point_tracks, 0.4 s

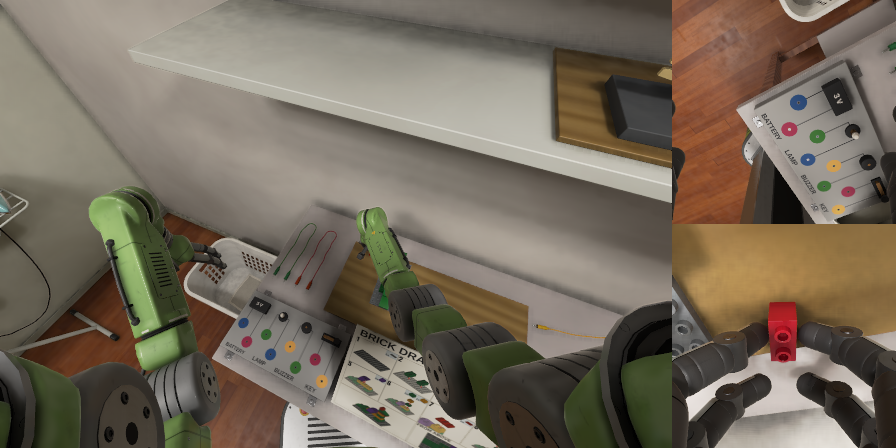R 147 86 1006, 17 36 92, -81 -48 34, 17, tips 19 -16 146, 18 17 146, -18 16 146, -18 -17 146. L -357 127 668, 0 58 81, 81 -47 34, 126, tips 18 74 147, 18 -74 147, -18 -74 147, -18 74 147. Base. Camera 900, 0 -58 -81
0: (373.2, 236.0, 0.896)
1: (378.9, 248.9, 0.999)
2: (370.4, 243.8, 1.012)
3: (0.019, -0.016, 0.146)
4: (0.018, 0.017, 0.146)
5: (-0.018, 0.016, 0.146)
6: (-0.018, -0.017, 0.146)
10: (164.9, 250.2, 0.570)
11: (218.3, 259.2, 0.693)
12: (159.2, 291.1, 0.643)
13: (0.018, 0.074, 0.147)
14: (0.018, -0.074, 0.147)
15: (-0.018, -0.074, 0.147)
16: (-0.018, 0.074, 0.147)
base: (0.000, 0.000, 0.000)

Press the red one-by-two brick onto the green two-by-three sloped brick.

0: (373.2, 236.0, 0.896)
1: (378.0, 248.3, 1.001)
2: (371.3, 244.3, 1.011)
3: (0.019, -0.014, 0.146)
4: (0.018, 0.014, 0.146)
5: (-0.018, 0.008, 0.147)
6: (-0.018, -0.010, 0.146)
10: (164.9, 250.2, 0.570)
11: (218.3, 259.2, 0.693)
12: (159.2, 291.2, 0.643)
